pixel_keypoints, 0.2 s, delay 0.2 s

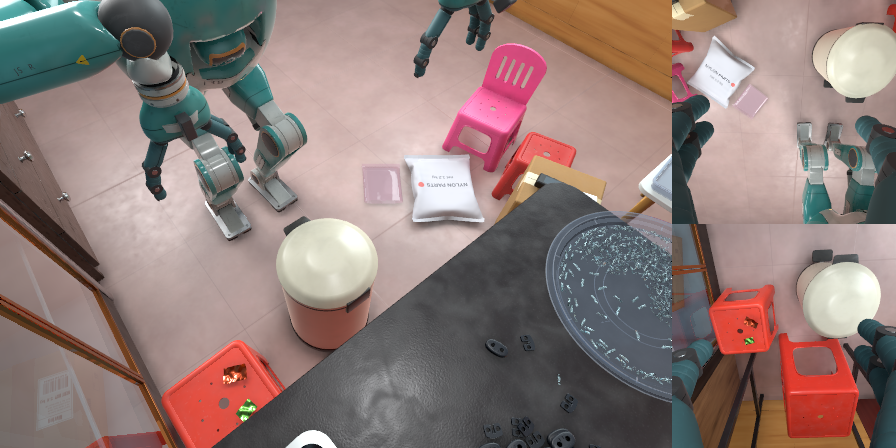R -212 -84 630, 0 55 84, 78 -52 34, 116, tips 0 -67 146, 12 66 147, -12 66 147. L 196 -295 701, 2 55 84, -80 50 -31, 117, tips 0 68 146, 12 -66 147, -12 -66 147. Camera 1242, 0 -54 -84

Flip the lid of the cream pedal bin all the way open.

R368409574360509569415455556t500512500i500483500m500483500 L574196583545307588601277543t500488500i500510500m500510500
